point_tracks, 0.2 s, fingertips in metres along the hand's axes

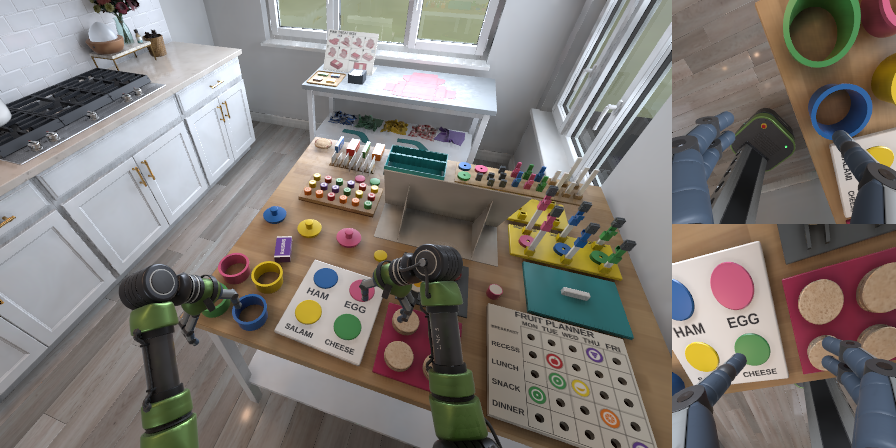R 121 206 789, -6 69 72, 89 37 -28, 83, tips 0 -51 146, 12 49 147, -12 49 147. L -299 240 776, -1 70 71, 71 -50 50, 108, tips 0 63 145, 12 -62 146, -12 -62 146. Base. Camera 1691, 0 -70 -71
0: (391.9, 277.4, 0.703)
1: (364.3, 295.6, 0.804)
2: (402.1, 313.5, 0.775)
3 thumb: (0.000, -0.051, 0.146)
4 index: (0.012, 0.049, 0.147)
5 middle: (-0.012, 0.049, 0.147)
10: (200.2, 293.1, 0.691)
11: (236.8, 303.3, 0.808)
12: (190.6, 336.9, 0.744)
13 thumb: (0.000, 0.063, 0.145)
14 index: (0.012, -0.062, 0.146)
15 middle: (-0.012, -0.062, 0.146)
base: (0.000, 0.000, 0.000)

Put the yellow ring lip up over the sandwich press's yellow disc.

0: (393.6, 283.6, 0.711)
1: (368.8, 301.8, 0.813)
2: (406.6, 319.2, 0.779)
3 thumb: (0.000, -0.050, 0.145)
4 index: (0.012, 0.050, 0.146)
5 middle: (-0.012, 0.050, 0.146)
10: (200.4, 293.3, 0.690)
11: (237.3, 303.3, 0.808)
12: (191.1, 337.4, 0.743)
13 thumb: (0.000, 0.063, 0.146)
